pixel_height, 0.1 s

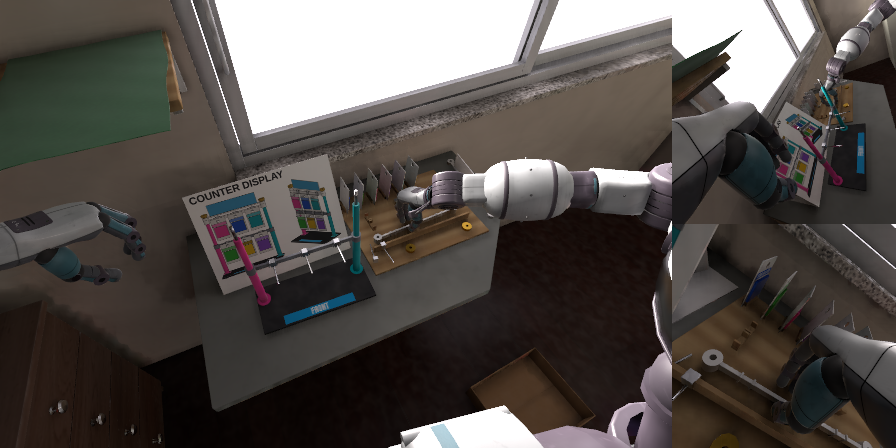R 189 832 689, 2 100 -3, -41 4 91, 22, tips 21 36 153, 30 79 154, 6 79 154. L -375 446 305, 11 98 18, -54 21 -82, 24, tips 21 -35 153, 30 -80 155, 6 -80 155. Base. Camera 865, -4 77 64, 100 5 0

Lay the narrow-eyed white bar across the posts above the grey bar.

R407221032500500500497t500503500i500498500m500497500 L121260419500500500501t500500500i500500500m500500500 B500500500
